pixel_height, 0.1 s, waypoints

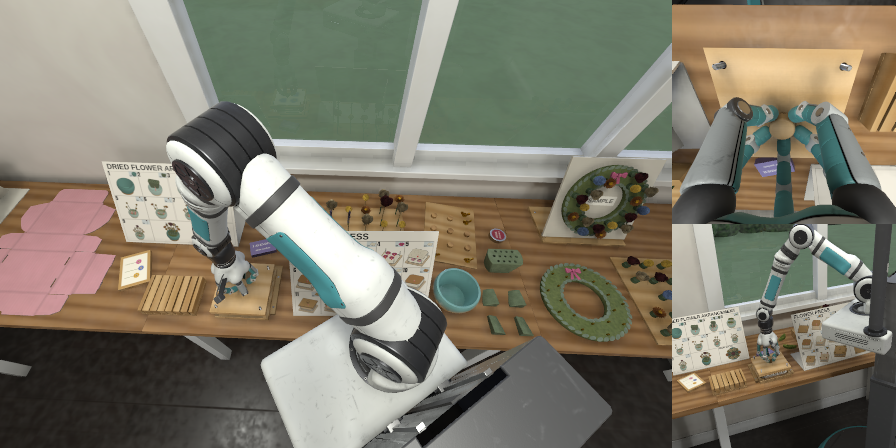R -295 854 377, 1 100 -1, -56 2 83, 28, tips 0 -25 146, 21 -6 147, 12 17 146, -13 17 146, -23 -7 146. Base. Camera 942, 0 82 58, 100 0 0

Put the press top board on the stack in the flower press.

R238278108500500500474t500513494i482505490m490485490r510486491l517505491 B500500501
